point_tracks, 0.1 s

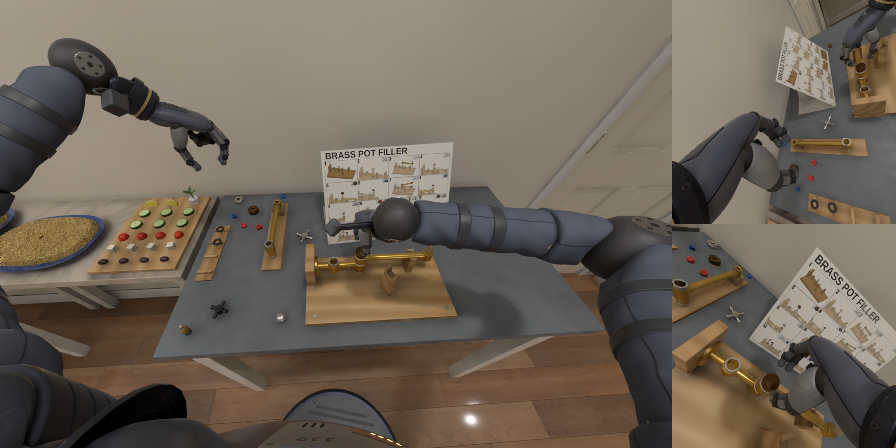R 68 51 577, -1 68 73, -13 -73 67, 38, tips 15 20 124, 23 73 126, 6 73 125, -10 40 66, -22 39 60. L -297 -146 526, 0 68 74, -81 43 -40, 39, tips 15 -19 124, 24 -74 125, 6 -74 125, -10 -40 66, -21 -39 60. Base. Camera 608, 0 -68 -73
0: (366.4, 209.0, 0.489)
1: (363.8, 251.9, 0.558)
2: (359.1, 234.1, 0.597)
3: (0.015, 0.020, 0.124)
4: (0.023, 0.073, 0.126)
5: (0.006, 0.073, 0.125)
6: (-0.010, 0.040, 0.066)
7: (-0.022, 0.039, 0.060)
10: (183.0, 106.4, 0.437)
11: (195.0, 164.8, 0.514)
12: (221.3, 156.7, 0.537)
13: (0.015, -0.019, 0.124)
14: (0.024, -0.074, 0.125)
15: (0.006, -0.074, 0.125)
16: (-0.010, -0.040, 0.066)
17: (-0.021, -0.039, 0.060)
base: (0.000, 0.000, 0.000)

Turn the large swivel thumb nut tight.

0: (366.0, 211.1, 0.494)
1: (363.5, 253.2, 0.563)
2: (358.9, 235.9, 0.602)
3: (0.015, 0.020, 0.125)
4: (0.024, 0.074, 0.126)
5: (0.007, 0.074, 0.125)
6: (-0.010, 0.041, 0.066)
7: (-0.021, 0.039, 0.060)
10: (182.9, 106.4, 0.437)
11: (194.9, 164.8, 0.514)
12: (221.3, 156.7, 0.537)
